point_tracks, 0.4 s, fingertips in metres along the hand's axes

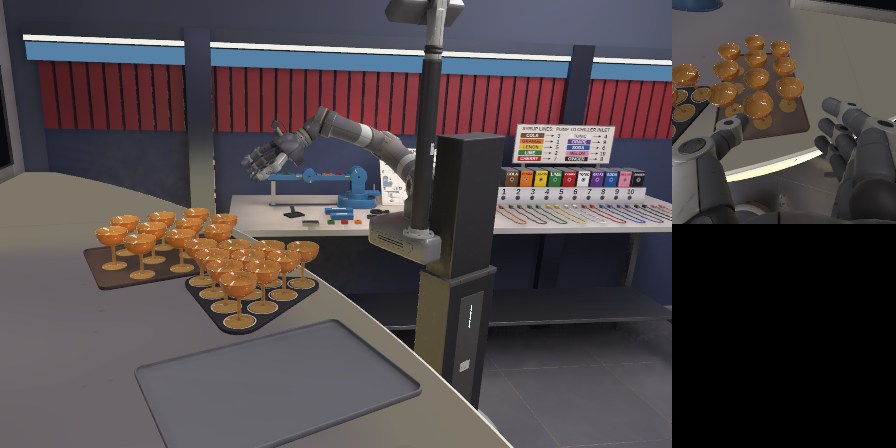R -256 -164 1726, -79 60 -12, -35 -28 89, 96, tips 0 -61 176, 30 58 178, 0 59 178, -30 58 178. Base. Camera 575, 3 -96 -29
0: (284.8, 149.4, 1.741)
1: (258.9, 175.2, 1.674)
2: (251.0, 168.1, 1.778)
3 thumb: (0.000, -0.061, 0.176)
4 index: (0.030, 0.058, 0.178)
5 middle: (0.000, 0.059, 0.178)
6 ring: (-0.030, 0.058, 0.178)
base: (0.000, 0.000, 0.000)

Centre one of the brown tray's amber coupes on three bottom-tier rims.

0: (284.5, 149.7, 1.739)
1: (258.5, 175.5, 1.672)
2: (250.6, 168.4, 1.777)
base: (0.000, 0.000, 0.104)
